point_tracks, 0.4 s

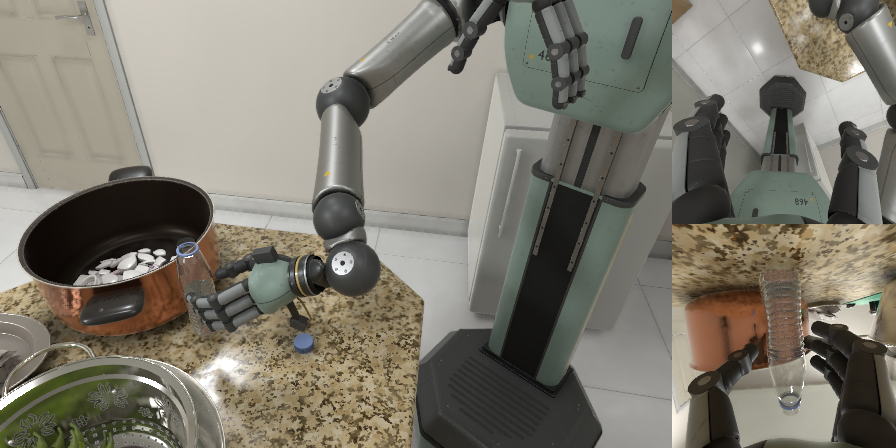R -190 103 736, -91 18 37, -21 58 -79, 61, tips 0 -39 145, 23 39 146, 0 39 146, -23 39 146. L 212 -182 574, 2 80 59, -70 -41 58, 126, tips 0 76 145, 23 -74 147, 0 -74 147, -23 -74 147. Camera 610, -2 -80 -59
0: (280.3, 278.6, 0.692)
1: (223.4, 271.8, 0.768)
2: (202.2, 307.5, 0.704)
3: (0.000, -0.039, 0.145)
4: (0.023, 0.039, 0.146)
5: (0.000, 0.039, 0.146)
6: (-0.023, 0.039, 0.146)
10: (531.3, -38.3, 0.503)
11: (457.9, 60.9, 0.617)
12: (568.8, 88.0, 0.532)
13: (0.000, 0.076, 0.145)
14: (0.023, -0.074, 0.147)
15: (0.000, -0.074, 0.147)
16: (-0.023, -0.074, 0.147)

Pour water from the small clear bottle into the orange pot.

0: (267.6, 279.4, 0.698)
1: (212.6, 272.3, 0.775)
2: (190.0, 308.8, 0.709)
3: (0.000, -0.041, 0.145)
4: (0.023, 0.040, 0.147)
5: (0.000, 0.040, 0.147)
6: (-0.023, 0.040, 0.147)
10: (531.7, -38.4, 0.503)
11: (458.2, 60.8, 0.616)
12: (569.2, 88.0, 0.532)
